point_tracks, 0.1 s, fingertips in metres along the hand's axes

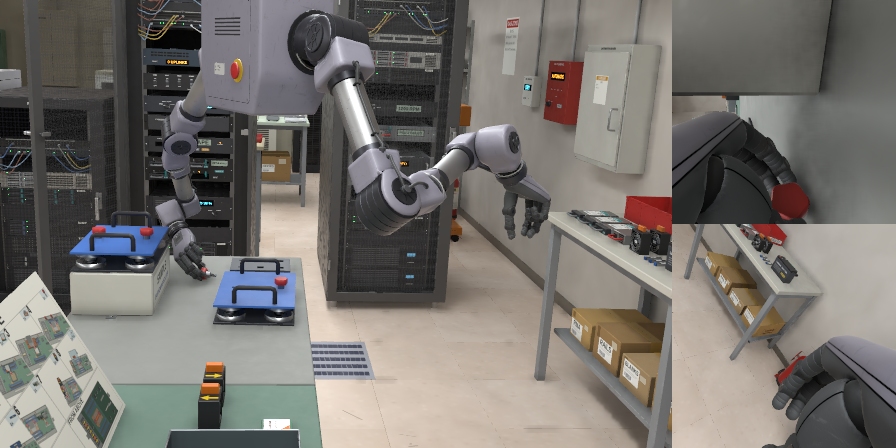R 398 17 1580, -4 97 23, 84 -9 54, 31, tips 15 24 125, 22 69 125, 5 69 125, -11 40 66, -27 37 59. L -390 143 2129, 70 71 9, 11 -23 97, 27, tips 15 -26 124, 22 -68 125, 5 -68 125, -11 -40 63, -27 -38 58. Base. Camera 668, 4 -97 -23
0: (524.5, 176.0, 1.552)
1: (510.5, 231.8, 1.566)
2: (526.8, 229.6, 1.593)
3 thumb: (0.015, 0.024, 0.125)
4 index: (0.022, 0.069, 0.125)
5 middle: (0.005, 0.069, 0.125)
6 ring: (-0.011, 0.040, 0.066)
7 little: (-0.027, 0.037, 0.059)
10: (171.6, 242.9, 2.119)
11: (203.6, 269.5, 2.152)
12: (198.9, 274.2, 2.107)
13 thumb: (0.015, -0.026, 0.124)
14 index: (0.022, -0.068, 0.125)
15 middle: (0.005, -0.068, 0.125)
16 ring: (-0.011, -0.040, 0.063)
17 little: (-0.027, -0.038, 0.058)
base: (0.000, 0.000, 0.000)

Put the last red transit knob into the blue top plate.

0: (524.3, 176.0, 1.552)
1: (510.3, 231.9, 1.566)
2: (526.7, 229.6, 1.593)
4 index: (0.022, 0.070, 0.125)
5 middle: (0.005, 0.069, 0.126)
10: (171.5, 235.9, 2.115)
11: (202.7, 263.6, 2.140)
12: (199.3, 266.8, 2.110)
13 thumb: (0.020, -0.066, 0.106)
14 index: (0.020, -0.045, 0.117)
15 middle: (0.005, -0.048, 0.116)
16 ring: (-0.011, -0.040, 0.060)
17 little: (-0.027, -0.038, 0.056)
